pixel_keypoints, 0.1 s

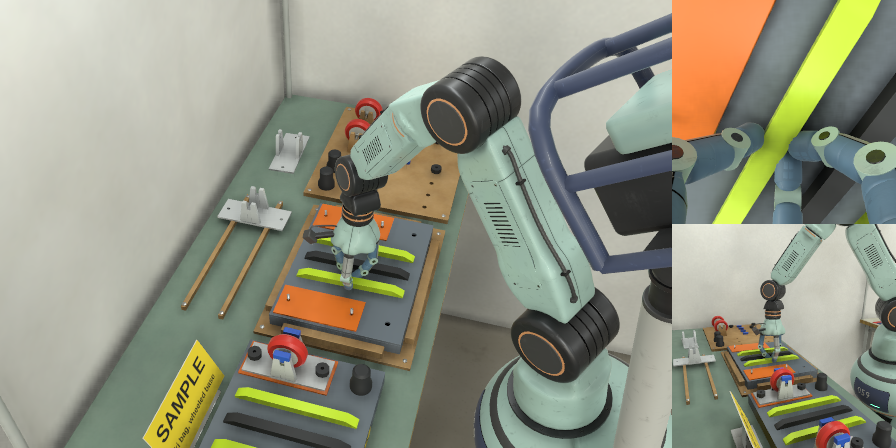R 32 104 1406, -5 78 63, 30 -59 75, 12, tips 0 -23 147, 11 6 144, -4 6 146. Base. Camera 1074, 1 -73 -68

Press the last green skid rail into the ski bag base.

R519509502513583503517571500t500533480i480482483m523476476 B500500500
